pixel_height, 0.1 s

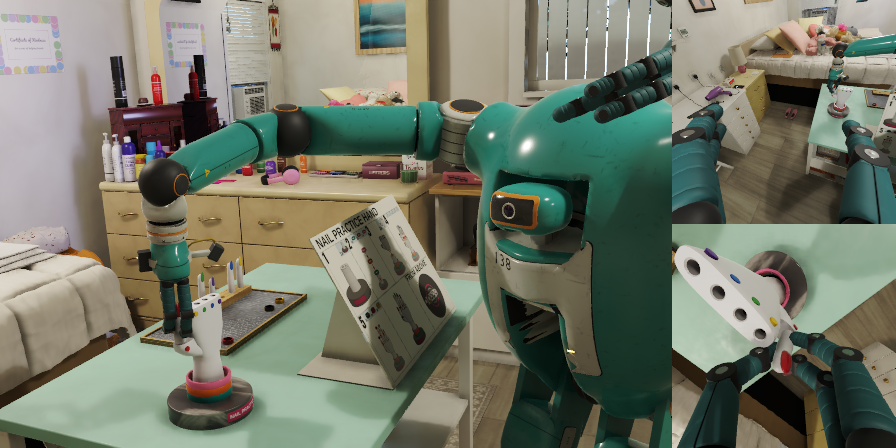R -273 392 1020, -5 100 8, 41 10 -90, 0, tips 0 -12 144, 12 14 146, -12 -4 142. L 247 55 701, -93 37 2, 8 15 99, 126, tips 0 75 145, 12 -74 147, -12 -74 147. Base. Camera 564, -1 23 97, 100 5 0

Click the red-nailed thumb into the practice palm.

R174332161500501500500t500513495i500476488m500496497 L582106509500500500500 B500500500
